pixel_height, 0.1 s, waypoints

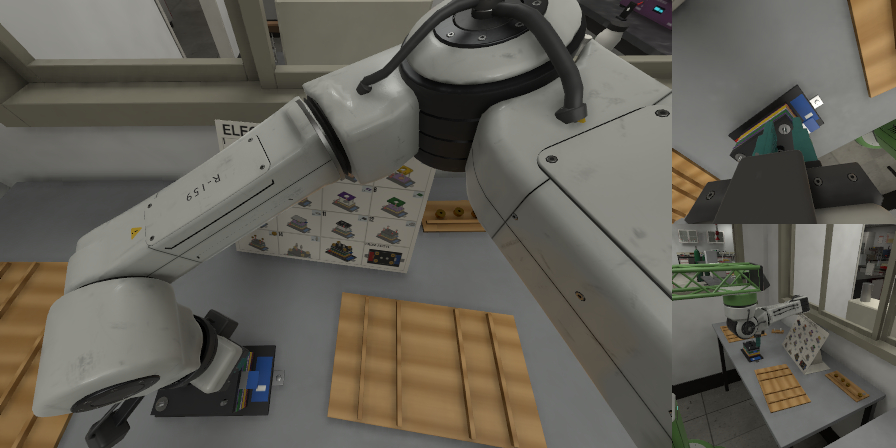R -168 423 14, 0 100 0, 90 0 -43, 25. Base. Camera 528, 0 85 52, 100 0 0

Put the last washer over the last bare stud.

R239348122500500500500 B500499500
